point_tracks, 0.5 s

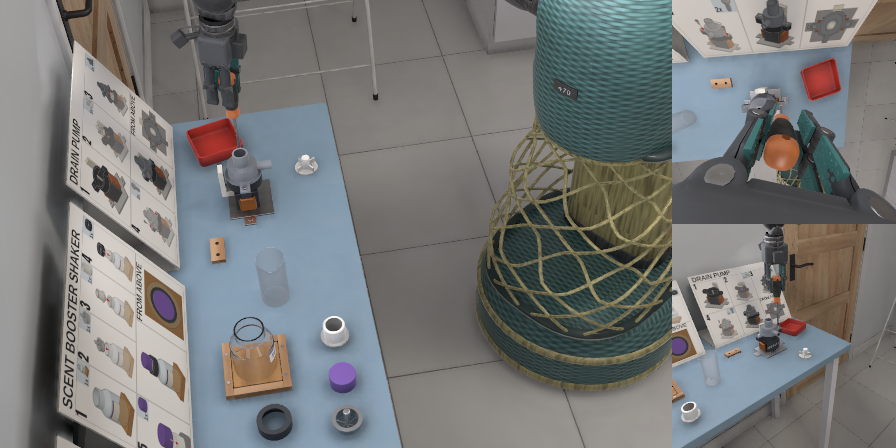R -213 -254 1881, -1 66 75, 22 -73 65, 31. Camera 1433, -6 -68 -73
0: (217.7, 38.3, 1.791)
1: (218.6, 97.7, 1.865)
2: (226.5, 80.4, 1.898)

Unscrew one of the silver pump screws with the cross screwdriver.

0: (218.7, 38.8, 1.794)
1: (227.4, 95.0, 1.872)
2: (220.7, 90.3, 1.883)
